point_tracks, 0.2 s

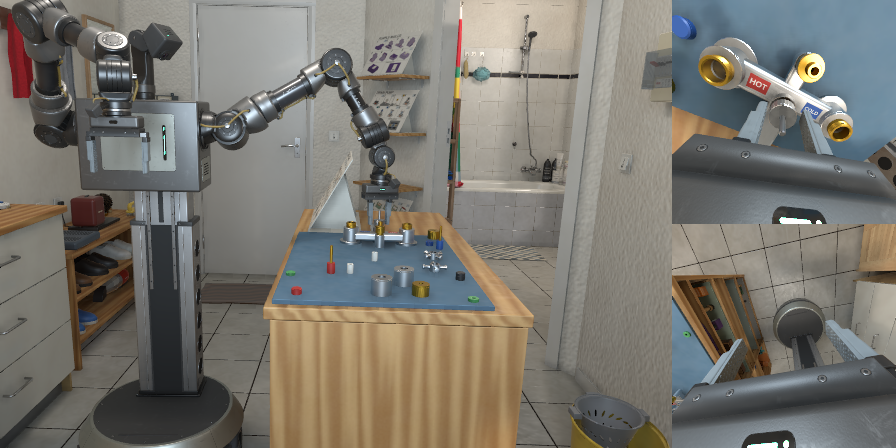R -510 -133 1255, -3 98 21, -100 -2 -4, 110. L 138 -10 1723, -3 98 21, -97 2 -24, 46. Base. Camera 1292, 3 -98 -21
0: (115.9, 114.9, 1.230)
1: (146.9, 167.3, 1.258)
2: (91.0, 166.1, 1.253)
10: (379.4, 183.1, 1.699)
11: (367.9, 220.1, 1.715)
12: (387.3, 219.7, 1.731)
base: (0.000, 0.000, 0.000)

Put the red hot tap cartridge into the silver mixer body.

0: (116.0, 114.9, 1.230)
1: (147.0, 167.3, 1.258)
2: (91.1, 166.1, 1.253)
10: (379.6, 180.7, 1.697)
11: (368.1, 217.8, 1.713)
12: (387.5, 217.4, 1.730)
base: (0.000, 0.000, 0.001)
